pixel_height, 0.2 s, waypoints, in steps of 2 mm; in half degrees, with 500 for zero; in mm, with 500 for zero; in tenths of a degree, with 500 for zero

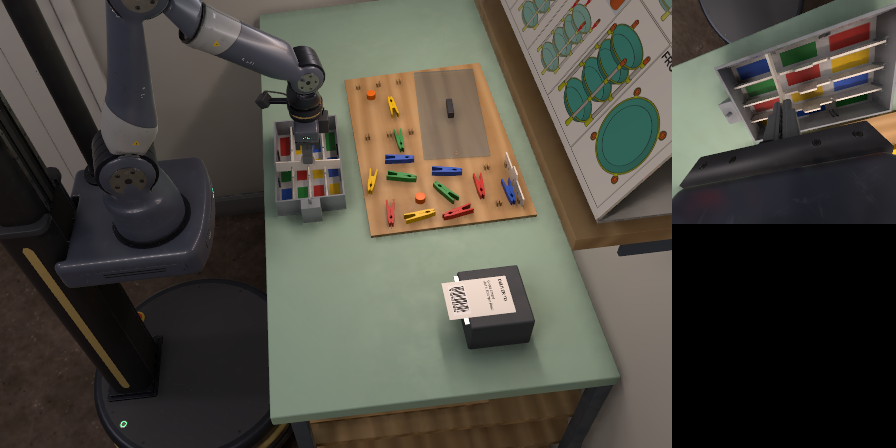R -140 997 998, -8 100 0, -7 0 100, 2. Base. Camera 1922, -6 77 63, 100 8 0

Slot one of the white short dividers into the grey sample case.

R307156461501500497498 B500500500
